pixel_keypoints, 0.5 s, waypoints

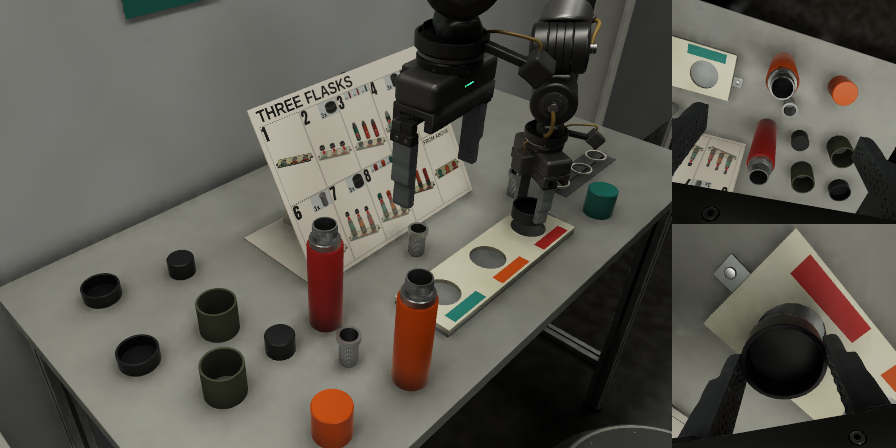R 343 -32 1127, 0 81 58, 25 57 -78, 59. L 109 -56 684, 0 81 58, -67 44 -60, 110. Base. Camera 687, 0 -81 -58

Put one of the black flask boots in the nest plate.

R705400507682472504702505508 L611260500 B500500500
